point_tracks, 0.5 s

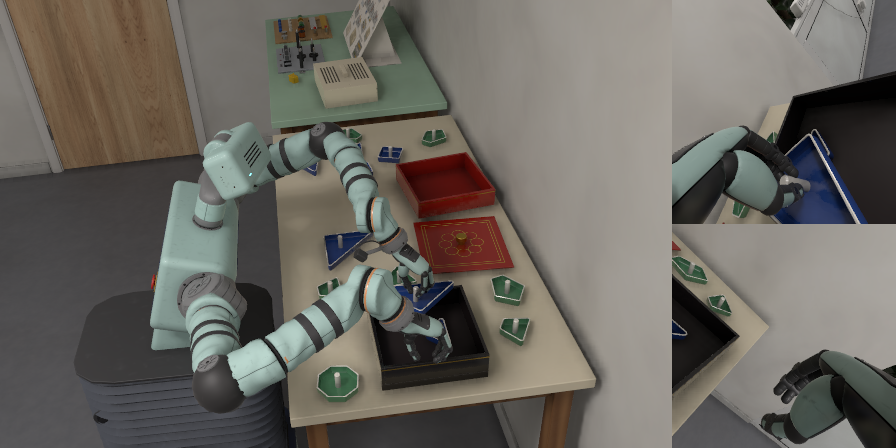R 166 241 1275, 7 82 57, 100 -6 -4, 22, tips 12 22 104, 18 57 105, 4 57 105. L 176 147 1525, 9 79 61, -89 -21 40, 5, tips 13 -29 104, 18 -46 105, 4 -46 105. Base. Camera 1924, -7 -82 -57
0: (425.5, 305.2, 1.206)
1: (413.8, 354.6, 1.275)
2: (436.6, 353.5, 1.274)
3: (0.012, 0.022, 0.104)
4: (0.018, 0.057, 0.105)
5: (0.004, 0.057, 0.105)
10: (413.7, 248.0, 1.452)
11: (409.6, 288.5, 1.530)
12: (420.3, 291.3, 1.520)
13: (0.013, -0.029, 0.104)
14: (0.018, -0.046, 0.105)
15: (0.004, -0.046, 0.105)
base: (0.000, 0.000, 0.000)

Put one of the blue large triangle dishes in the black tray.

0: (425.3, 305.1, 1.206)
1: (413.7, 354.5, 1.275)
2: (436.5, 353.4, 1.274)
10: (413.0, 261.7, 1.462)
11: (411.1, 298.2, 1.546)
12: (419.5, 300.5, 1.538)
13: (0.014, -0.036, 0.102)
14: (0.018, -0.042, 0.103)
15: (0.003, -0.043, 0.104)
